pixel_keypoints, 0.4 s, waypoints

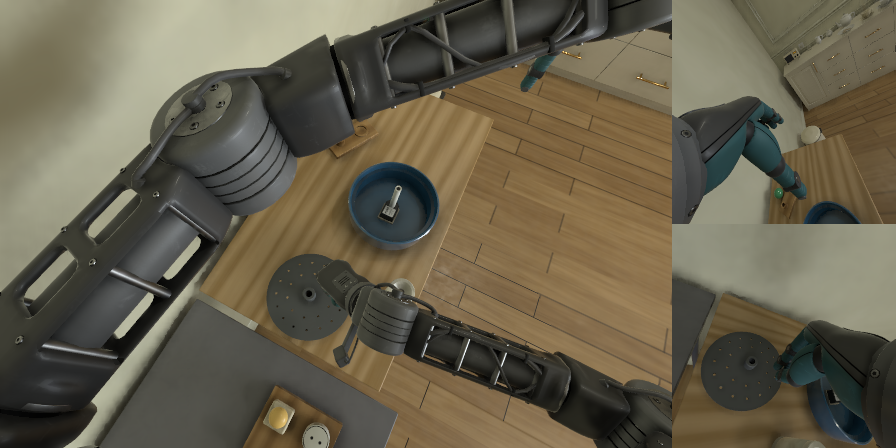R -2 140 678, 1 37 93, -61 -73 29, 0, tips 15 41 125, 24 54 127, 7 57 126, -10 41 62. L 279 -252 467, 4 19 98, -23 96 -17, 96, tips 15 12 123, 21 -106 124, 4 -106 125, -13 -107 122. Base. Camera 1614, 0 -36 -93

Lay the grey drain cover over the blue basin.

R464582656474619620466577643t500474499i500524499m500522500r500499504 L757125500690287500700181500
